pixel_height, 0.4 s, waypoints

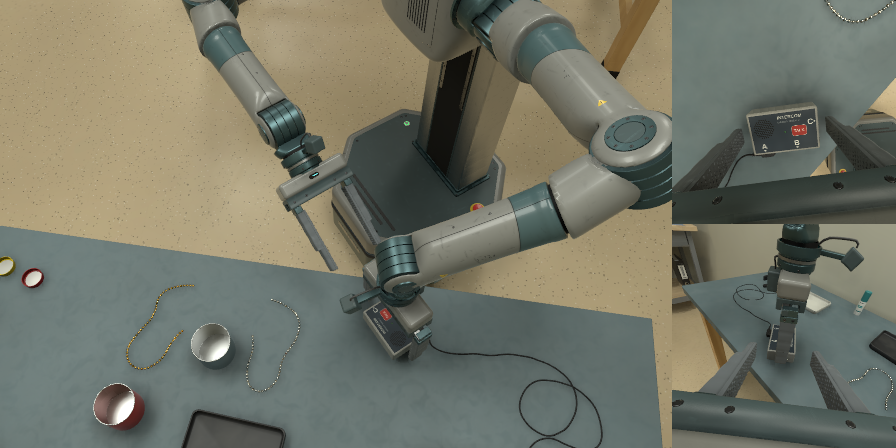R 6 971 459, 48 47 -74, -84 0 -55, 82. L 78 1053 350, 1 100 -1, -55 2 83, 124. Camera 1089, -2 88 47, 100 2 0

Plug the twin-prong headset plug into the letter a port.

R352248122500500500500 L391325022501500502500
